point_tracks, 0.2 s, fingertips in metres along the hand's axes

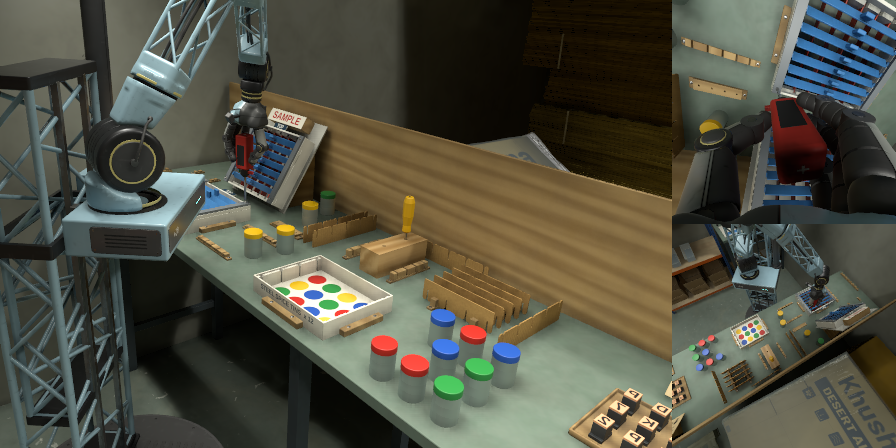R -278 -212 1736, -15 88 45, -80 -37 46, 36, tips 0 -26 174, 30 24 178, 0 33 179, -30 -2 173. Base. Camera 672, 6 -93 -37
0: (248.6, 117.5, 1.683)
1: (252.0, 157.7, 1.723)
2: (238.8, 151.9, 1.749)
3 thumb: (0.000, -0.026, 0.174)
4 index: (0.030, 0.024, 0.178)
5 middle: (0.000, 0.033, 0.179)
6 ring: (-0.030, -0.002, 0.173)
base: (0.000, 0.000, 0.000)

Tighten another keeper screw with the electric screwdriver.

0: (248.7, 115.3, 1.680)
1: (250.3, 154.9, 1.724)
2: (240.4, 150.7, 1.743)
3 thumb: (0.000, -0.006, 0.167)
4 index: (0.030, 0.010, 0.174)
5 middle: (0.000, 0.015, 0.174)
